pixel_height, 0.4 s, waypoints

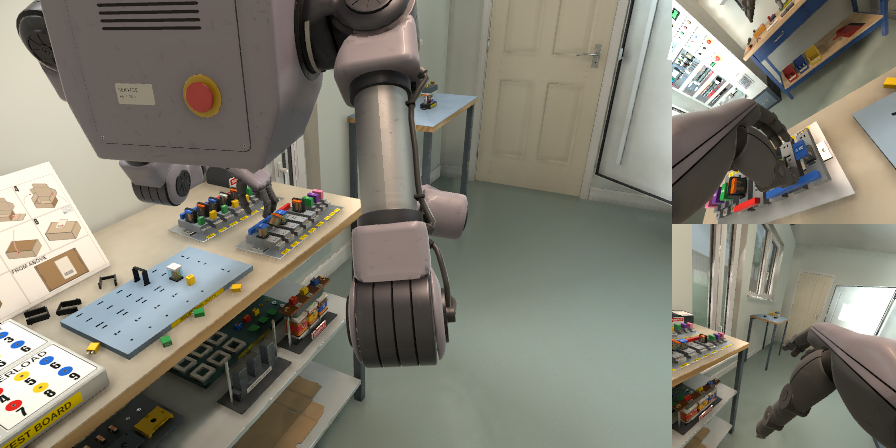R 137 444 906, -25 81 53, 40 -41 82, 96, tips 15 -12 123, 26 105 124, 5 106 125, -16 106 122, -40 102 103. L -226 549 1218, 4 100 6, -93 1 36, 38, tips 14 -20 124, 23 -73 125, 5 -74 125, -11 -40 65, -27 -38 58. Base. Camera 655, -1 44 90, 100 3 0

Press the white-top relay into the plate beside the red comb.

R410222211500500500500i500500500r500500500 L202231107496512503499t500500500i500501500m500500500r500500500l500500501
